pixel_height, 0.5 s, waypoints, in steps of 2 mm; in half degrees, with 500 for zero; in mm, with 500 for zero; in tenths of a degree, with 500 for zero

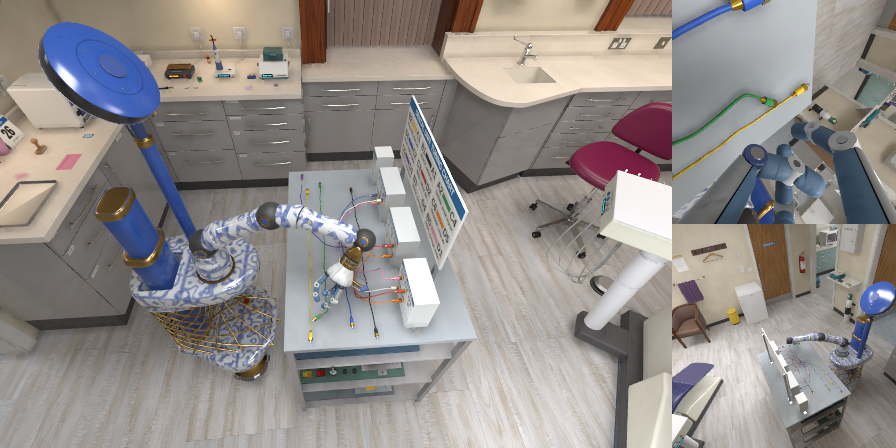R -27 988 517, -52 70 -48, -51 -71 -48, 26, tips 0 28 102, 15 9 146, -15 9 146. Base. Camera 1968, 1 75 66, 100 -2 0

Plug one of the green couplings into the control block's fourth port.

R318311465500518500500i500500500m500500500 B500500500
